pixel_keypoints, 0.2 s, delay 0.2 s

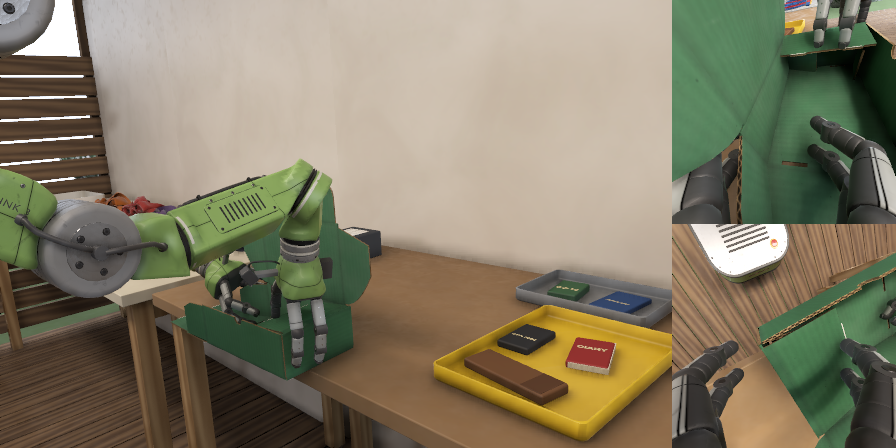R -64 182 865, -5 91 41, -34 -40 85, 112, tips 18 -58 146, 18 70 144, -18 74 143, -18 -58 147. L -145 172 1079, 78 52 -35, -58 39 -72, 55, tips 18 36 147, 18 -35 147, -18 -36 147, -18 37 146. Base. Camera 406, -7 -98 -20

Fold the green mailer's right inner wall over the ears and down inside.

R464583501473713497451657484t500500500i500467503m500442501r500500500 L387583499418644505438621495t500500500i500507499m500500500r500500502 B500500500
